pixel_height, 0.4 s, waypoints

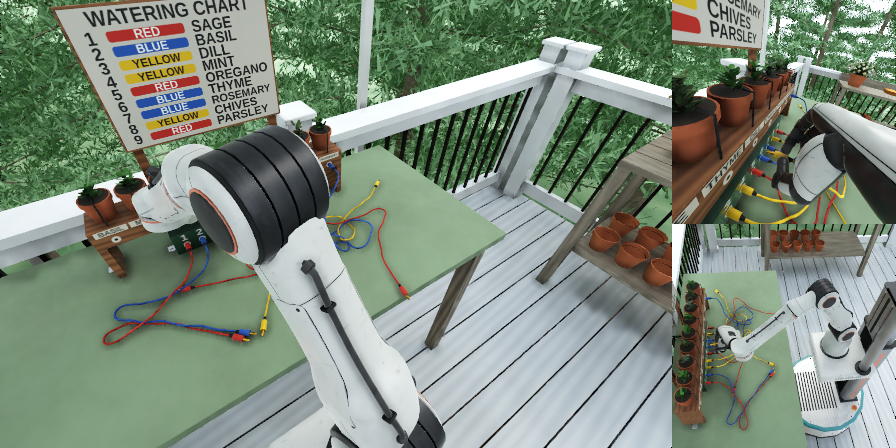R -266 588 661, -12 89 45, 80 -18 57, 0, tips 25 52 154, 26 79 156, 9 65 89, -14 62 79, -31 60 72. Base. Head -33 44. Camera 721, 0 69 72, 100 0 0

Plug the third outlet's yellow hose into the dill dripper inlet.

R240211127504504499500t503520490i504481489m500500499r500500500l501500500 B500500500
